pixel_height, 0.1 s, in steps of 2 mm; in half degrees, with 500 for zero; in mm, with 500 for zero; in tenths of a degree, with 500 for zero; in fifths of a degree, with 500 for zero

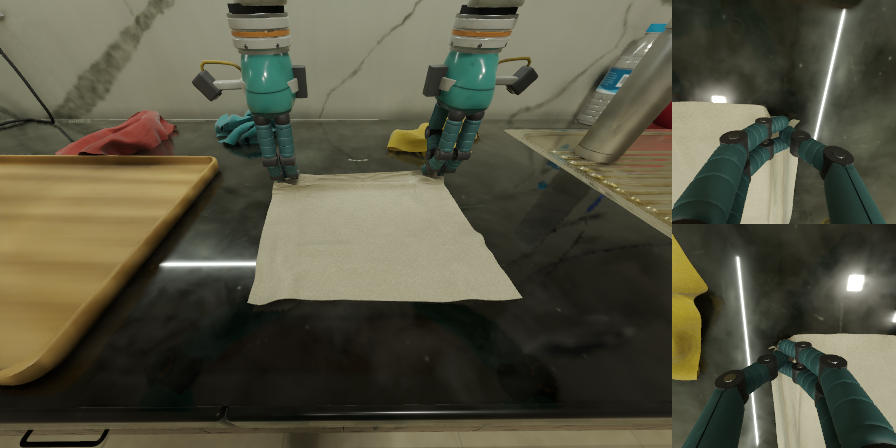R 157 170 326, 1 100 5, 6 4 -100, 0, tips 0 -4 145, 12 2 147, -12 -2 145. L -76 169 309, 1 100 4, -6 -4 100, 0, tips 0 3 144, 12 -3 147, -12 0 145. Base. Head 0 42. Camera 1051, 0 67 74, 100 0 0

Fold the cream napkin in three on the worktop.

R440160448508501501500t500520488i500482491m500487492 L283165447507501500500t500482490i500518491m500512493 B500500500
